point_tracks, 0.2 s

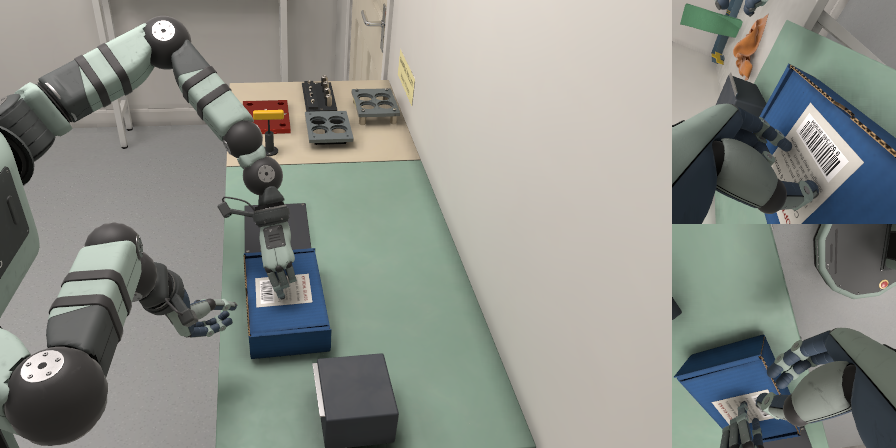R -173 140 1018, 77 -4 63, -41 73 55, 15, tips 13 25 105, 20 53 105, 6 53 105, -8 34 55. L -101 111 1173, 15 77 63, -15 -61 78, 23, tips 13 -14 104, 13 -63 105, 6 -36 62, -8 -34 55. Base. Camera 878, 3 -79 -61
0: (153.4, 322.4, 0.942)
1: (229.1, 304.4, 1.009)
2: (222.1, 318.8, 1.028)
3: (0.013, 0.025, 0.105)
4: (0.020, 0.053, 0.105)
5: (0.006, 0.053, 0.105)
6: (-0.008, 0.034, 0.055)
10: (265.4, 234.0, 1.098)
11: (278.4, 275.9, 1.190)
12: (280.4, 291.9, 1.156)
13: (0.013, -0.014, 0.104)
14: (0.013, -0.063, 0.105)
15: (0.006, -0.036, 0.062)
16: (-0.008, -0.034, 0.055)
base: (0.000, 0.000, 0.000)

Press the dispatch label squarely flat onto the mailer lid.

0: (154.0, 323.2, 0.940)
1: (229.8, 305.2, 1.006)
2: (222.8, 319.7, 1.025)
6: (-0.008, 0.033, 0.055)
10: (263.3, 231.5, 1.095)
11: (276.3, 273.8, 1.187)
12: (278.2, 289.6, 1.154)
13: (0.013, -0.016, 0.105)
14: (0.013, -0.064, 0.105)
